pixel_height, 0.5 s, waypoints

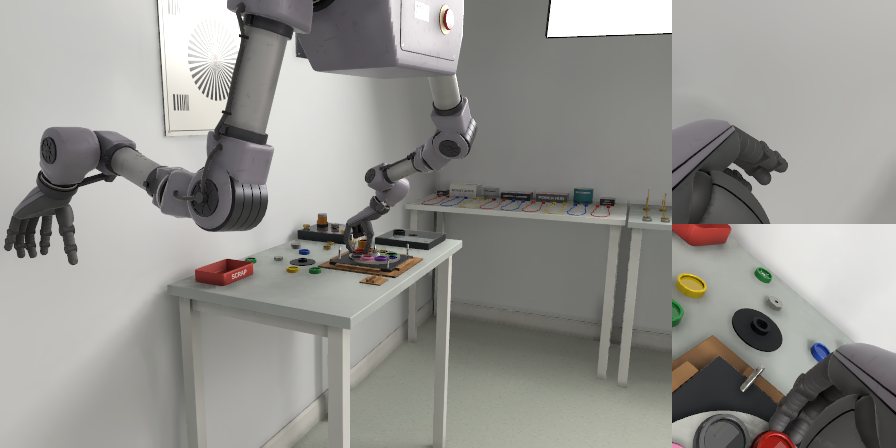R 67 392 1653, -1 100 0, -92 -1 40, 30, tips 15 23 124, 22 68 126, 5 69 125, -12 42 58, -28 39 53. L -521 244 996, 0 100 0, 83 0 -56, 96, tips 15 12 123, 26 -105 124, 5 -106 125, -16 -106 122, -40 -102 103. Base. Camera 434, 0 19 98, 100 0 0

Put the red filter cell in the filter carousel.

R358248042500499500502t500499500i500501500m500501500r500499501l500499501 L054253190 B500500500
